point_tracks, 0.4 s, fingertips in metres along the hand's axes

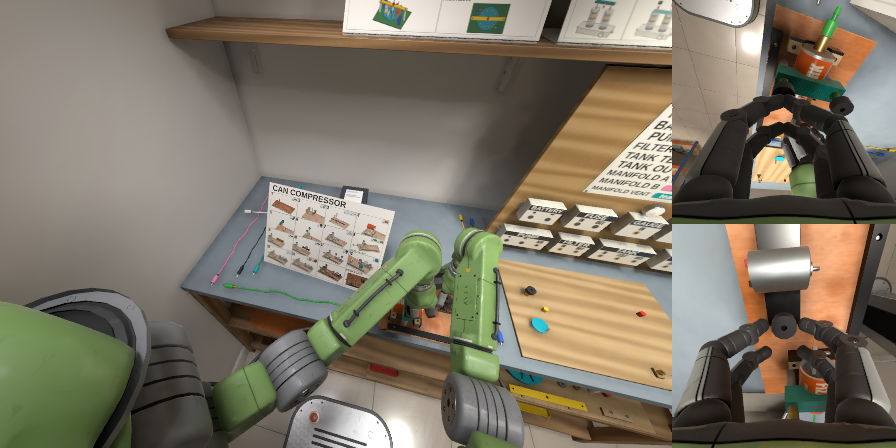R 321 223 713, 0 67 74, -28 71 -65, 32, tips 19 -24 147, 18 24 147, -18 23 147, -18 -23 146. L 222 219 622, 26 64 72, 0 -75 67, 0, tips 18 4 145, 18 -5 146, -18 -5 146, -18 5 146. Base. Camera 750, 0 -67 -74
0: (454.8, 276.0, 0.625)
1: (440.0, 288.3, 0.730)
2: (440.1, 303.7, 0.697)
3 thumb: (0.019, -0.024, 0.147)
4 index: (0.018, 0.024, 0.147)
5 middle: (-0.018, 0.023, 0.147)
6 ring: (-0.018, -0.023, 0.146)
10: (418.1, 284.8, 0.535)
11: (417.3, 301.5, 0.628)
12: (419.1, 308.9, 0.615)
13 thumb: (0.018, 0.004, 0.145)
14 index: (0.018, -0.005, 0.146)
15 middle: (-0.018, -0.005, 0.146)
16 ring: (-0.018, 0.005, 0.146)
base: (0.000, 0.000, 0.000)

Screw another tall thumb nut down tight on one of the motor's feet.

0: (458.1, 281.2, 0.614)
1: (435.7, 294.0, 0.718)
2: (449.9, 307.4, 0.689)
6 ring: (-0.018, -0.024, 0.147)
10: (416.2, 287.0, 0.544)
11: (415.8, 303.5, 0.637)
12: (417.5, 310.8, 0.623)
13 thumb: (0.018, -0.013, 0.137)
14 index: (0.018, 0.022, 0.131)
15 middle: (-0.018, 0.019, 0.132)
16 ring: (-0.018, -0.019, 0.132)
